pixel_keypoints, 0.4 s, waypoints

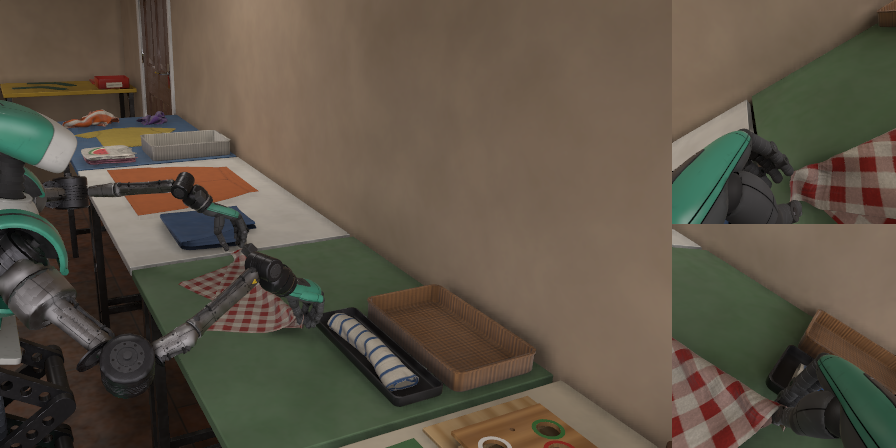R -78 214 1555, -4 84 54, 83 -28 49, 0, tips 14 42 126, 20 54 127, 4 51 126, -12 47 122, -28 49 109. L -294 59 1948, 16 96 22, -89 23 -39, 28, tips 15 -25 124, 22 -68 126, 4 -68 126, -13 -66 122, -29 -71 110. Base. Camera 768, 3 -94 -33

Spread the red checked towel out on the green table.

R468576500463640499469636500t504530486i500480492m501491496r500500500l500501500 L386468458384533460403527460t500503500i499497499m500497500r500494500l501497499 B500500500
